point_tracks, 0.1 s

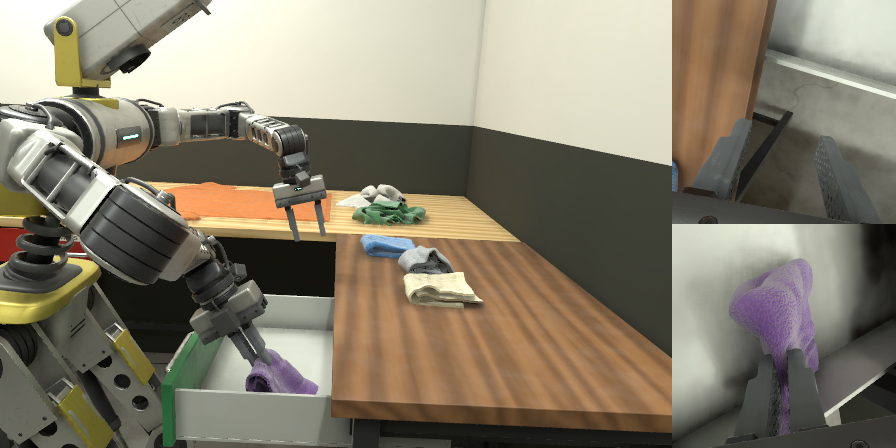R -122 222 885, 50 85 19, 87 -48 -12, 8. L -60 20 1220, 20 95 23, -98 20 4, 48. Base. Camera 1184, 5 -97 -22
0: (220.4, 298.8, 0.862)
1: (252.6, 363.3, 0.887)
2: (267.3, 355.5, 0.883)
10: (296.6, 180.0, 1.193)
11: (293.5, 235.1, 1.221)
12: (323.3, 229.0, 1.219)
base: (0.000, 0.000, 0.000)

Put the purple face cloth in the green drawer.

0: (210.9, 302.4, 0.863)
1: (242.6, 366.9, 0.888)
2: (255.8, 360.3, 0.885)
10: (301.5, 177.7, 1.229)
11: (300.8, 231.6, 1.257)
12: (331.0, 223.5, 1.253)
